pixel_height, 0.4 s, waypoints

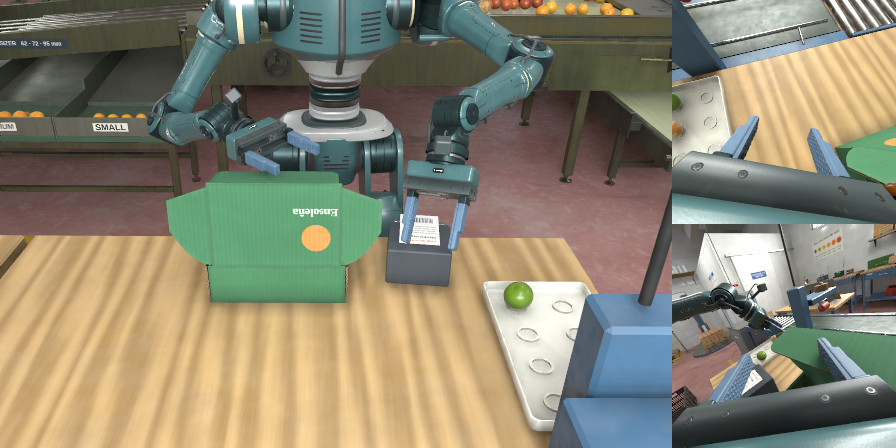R -71 451 1032, 74 7 -66, -67 7 -74, 90. L 154 516 865, -21 79 -57, -87 11 47, 68. Base. Camera 692, 0 49 87, 100 -1 0

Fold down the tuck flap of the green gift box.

R292170223527500500501 L429238175 B500500500
